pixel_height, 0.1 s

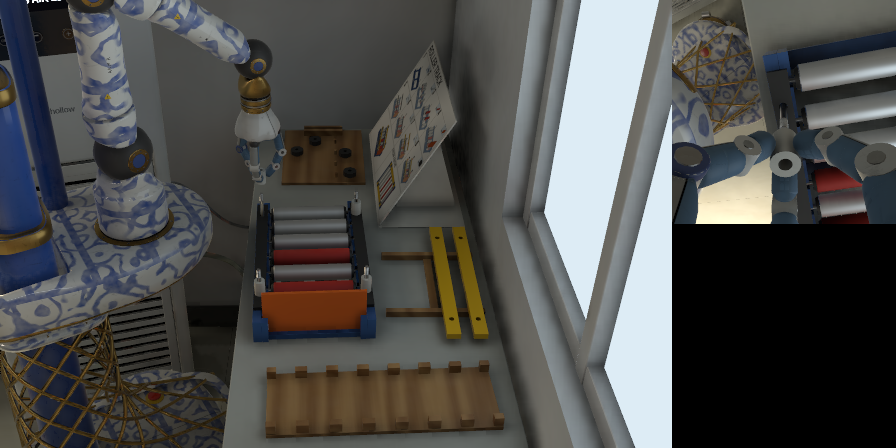R -151 907 1498, 1 100 1, 80 0 -60, 15, tips 0 -15 146, 14 8 146, -13 8 146. Base. Camera 1071, 0 57 82, 100 0 0

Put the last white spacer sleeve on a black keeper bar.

R259173163499500500485t500505498i494497497m506496497 B500500500
